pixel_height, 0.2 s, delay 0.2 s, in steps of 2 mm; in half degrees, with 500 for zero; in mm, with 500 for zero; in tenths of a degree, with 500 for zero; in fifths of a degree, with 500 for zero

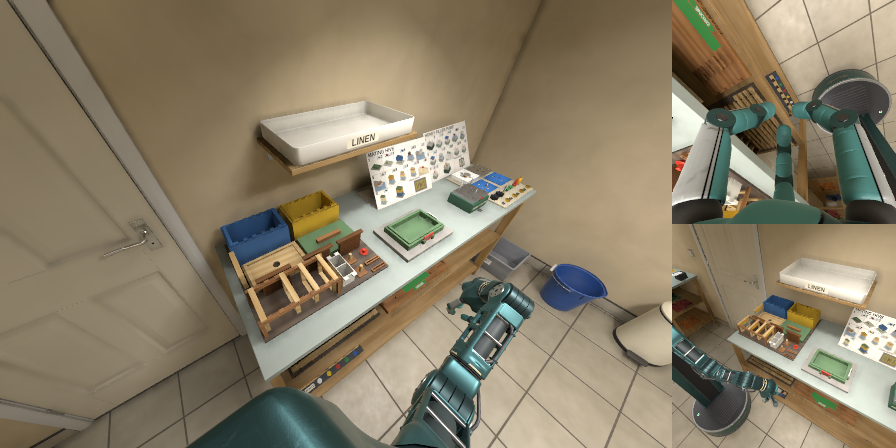R 395 687 348, -10 99 12, -42 7 -90, 23, tips 0 -20 152, 17 10 152, -17 10 152. Base. Head 55 42. Camera 1600, 0 67 74, 100 0 0

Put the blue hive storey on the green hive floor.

R454316436500500500501t500500500i501500500m500500500 B500500500
